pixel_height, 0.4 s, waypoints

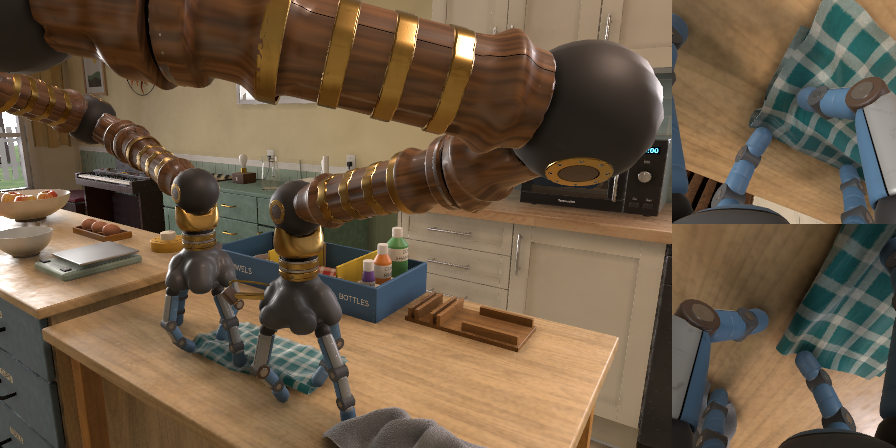R -56 419 695, 0 100 0, 78 0 63, 46, tips 0 -35 179, 116 0 177, 0 31 178, -116 0 177. L -249 419 854, 0 100 0, 72 0 69, 45, tips 0 32 178, 116 0 177, 0 -33 178, -115 0 177. Base. Camera 437, 0 23 97, 100 0 0

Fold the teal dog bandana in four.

R300376028500500500501t500500500i500500500m500501500r500500500 L204332027500500500503t500501500i500500500m500498501r500500500 B500500500
